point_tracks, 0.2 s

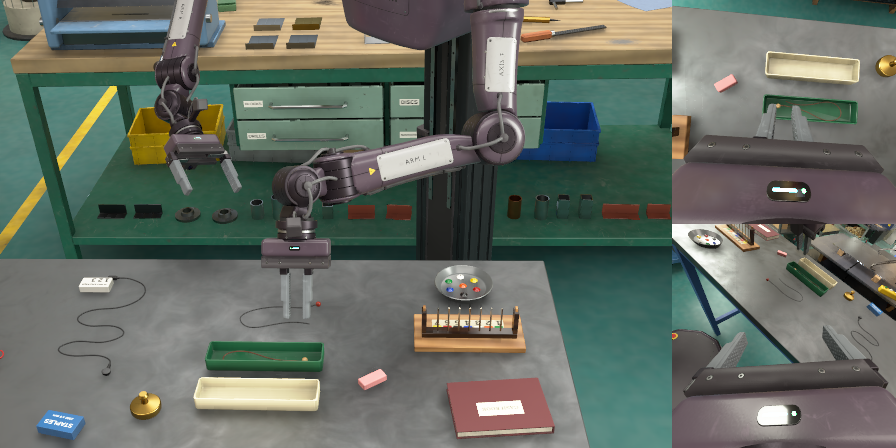R -252 -76 1655, 44 82 -38, -72 7 -69, 110. L -66 145 1362, 0 100 4, -100 0 9, 22. Camera 959, -4 -84 -54
0: (189.0, 139.7, 1.701)
1: (236.8, 184.5, 1.700)
2: (183.6, 187.0, 1.611)
10: (295.6, 238.2, 1.358)
11: (283.3, 309.8, 1.364)
12: (308.0, 310.2, 1.360)

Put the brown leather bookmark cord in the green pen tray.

0: (189.0, 139.7, 1.701)
1: (236.7, 184.5, 1.700)
2: (183.6, 187.0, 1.611)
10: (289.0, 211.8, 1.354)
11: (265.1, 283.7, 1.362)
12: (313.7, 284.1, 1.354)
